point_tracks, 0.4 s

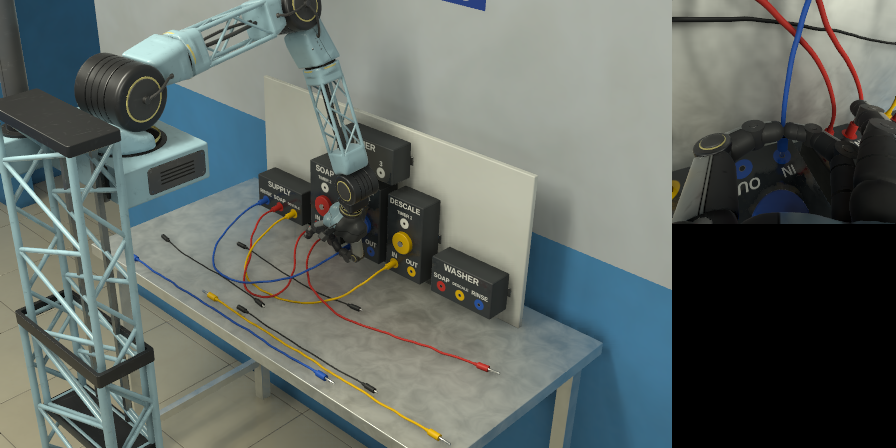R 11 73 2591, -15 62 77, -65 -65 39, 0, tips 0 -13 159, 30 95 176, 0 9 162, -30 95 176. Camera 1382, 0 -88 -48
0: (345.9, 222.8, 2.498)
1: (341.4, 252.7, 2.587)
2: (336.5, 247.8, 2.595)
3: (0.000, -0.013, 0.159)
4: (0.030, 0.095, 0.176)
5: (0.000, 0.009, 0.162)
6: (-0.030, 0.095, 0.176)

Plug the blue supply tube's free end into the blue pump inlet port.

0: (348.5, 221.6, 2.502)
1: (347.3, 248.7, 2.598)
2: (341.5, 244.5, 2.604)
3: (0.000, 0.010, 0.142)
5: (0.000, -0.027, 0.131)
6: (-0.030, 0.094, 0.176)
